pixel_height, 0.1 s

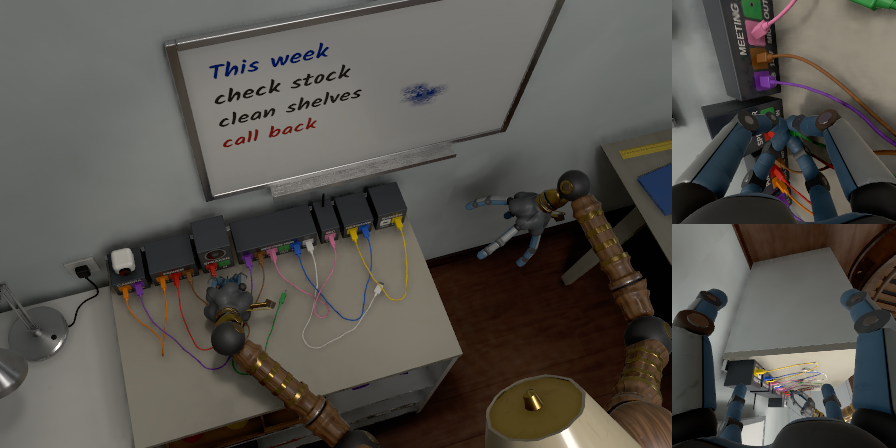R 532 1661 870, -50 86 -6, -52 -36 -77, 195, tips 0 -110 179, 109 0 179, 0 109 179, -109 0 179. L -229 1698 719, -12 63 77, 77 55 -33, 1, tips 0 17 177, 9 4 172, -3 -4 171, -18 -3 177. Base. Camera 1755, 4 88 47, 100 -4 0

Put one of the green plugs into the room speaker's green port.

R495233094t500500500m500500500r500500500 L227281057501499500499t500487493i491495495m503506496r519512488 B500500500
